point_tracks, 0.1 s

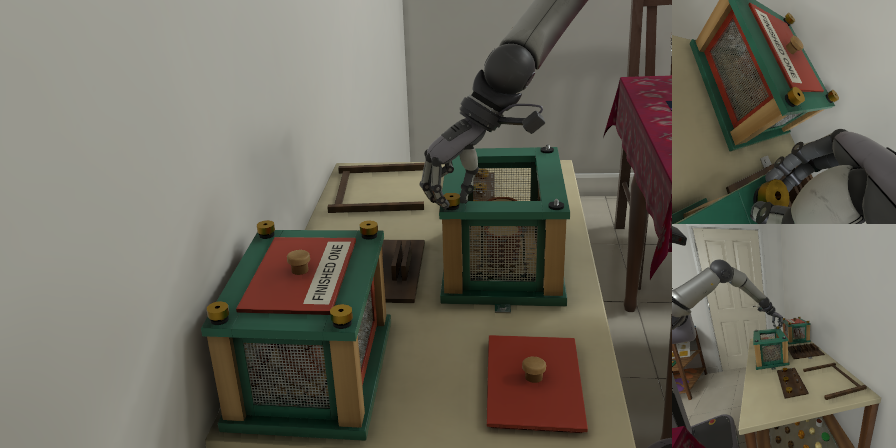R 171 -38 1150, 9 90 44, -97 18 -17, 18, tips 15 23 104, 20 52 105, 4 54 106, -8 37 47. Base. Camera 661, -9 -89 -44
0: (448.3, 119.5, 1.098)
1: (462.7, 194.7, 1.154)
2: (438.7, 199.3, 1.147)
3: (0.015, 0.023, 0.104)
4: (0.020, 0.052, 0.105)
5: (0.004, 0.054, 0.106)
6: (-0.008, 0.037, 0.047)
base: (0.000, 0.000, 0.000)

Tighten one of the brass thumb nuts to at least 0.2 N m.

0: (448.2, 119.2, 1.098)
1: (463.2, 194.3, 1.154)
2: (438.0, 199.2, 1.147)
3: (0.015, 0.022, 0.104)
4: (0.020, 0.054, 0.105)
5: (0.004, 0.056, 0.106)
